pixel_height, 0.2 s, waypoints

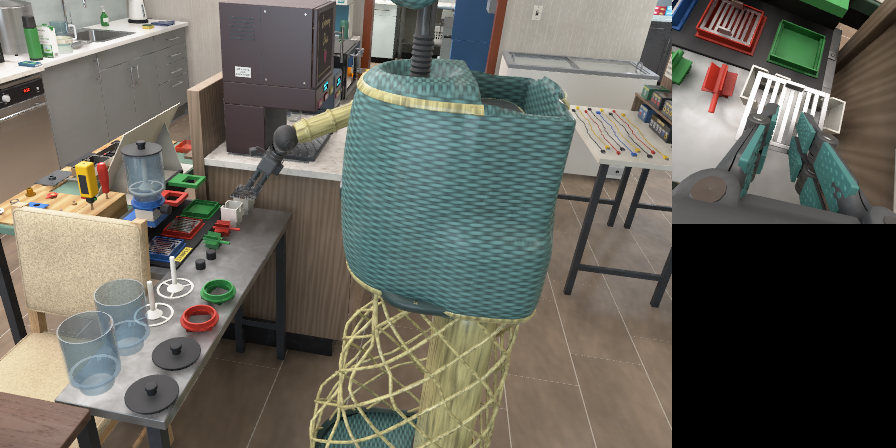R -262 804 1811, -51 85 12, 18 -3 98, 23. Base. Camera 952, 2 46 89, 100 -4 0

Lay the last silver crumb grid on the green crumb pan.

R240181146501501502477 B500500500
